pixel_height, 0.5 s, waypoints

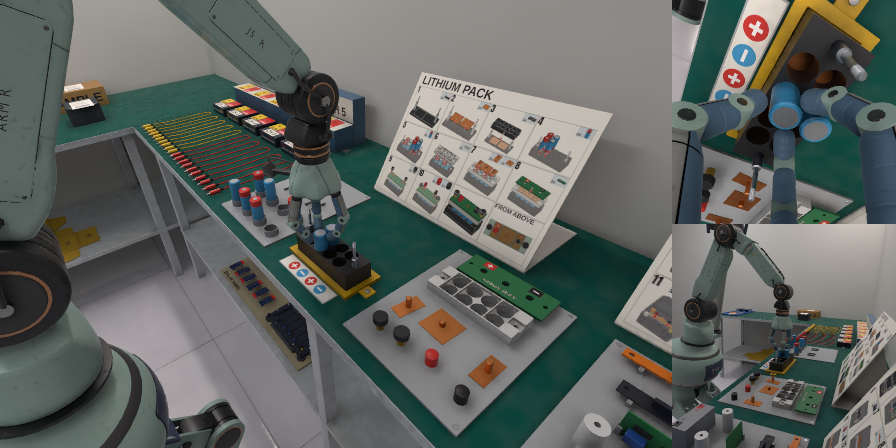R -53 416 580, 0 100 -1, 80 1 60, 30, tips 0 -23 147, 20 11 147, -20 12 147. Base. Camera 490, -3 57 82, 100 5 0

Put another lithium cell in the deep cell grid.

R308203109501500500506t500497500i503502500m497501500 B500500500
